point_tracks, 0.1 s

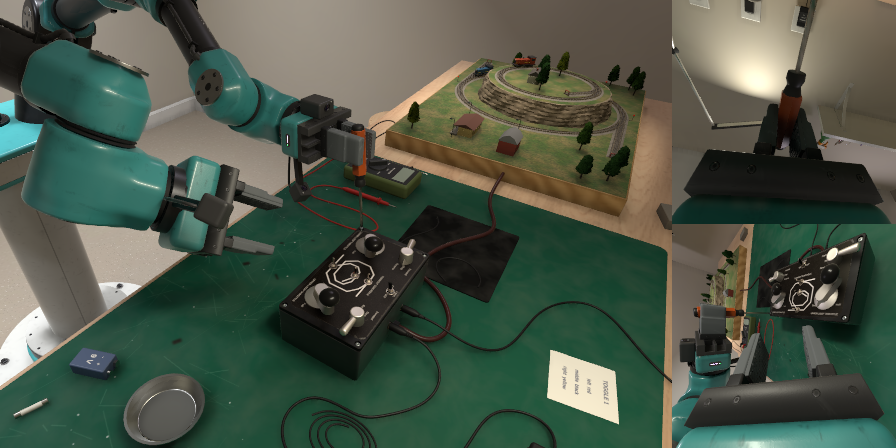R -86 2 522, 79 25 56, -16 97 -20, 44. L 32 -103 600, 79 36 -50, 61 -44 66, 17. Camera 465, 4 -80 -60
0: (156.3, 195.3, 0.455)
1: (266.2, 197.9, 0.529)
2: (255.6, 251.5, 0.516)
10: (292.6, 123.0, 0.659)
11: (367.2, 141.2, 0.612)
12: (351.1, 150.1, 0.587)

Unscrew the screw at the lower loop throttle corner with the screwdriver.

0: (156.2, 195.7, 0.455)
1: (266.1, 198.1, 0.529)
2: (255.6, 251.7, 0.516)
10: (283.2, 129.5, 0.644)
11: (362.9, 144.1, 0.609)
12: (357.0, 149.2, 0.594)
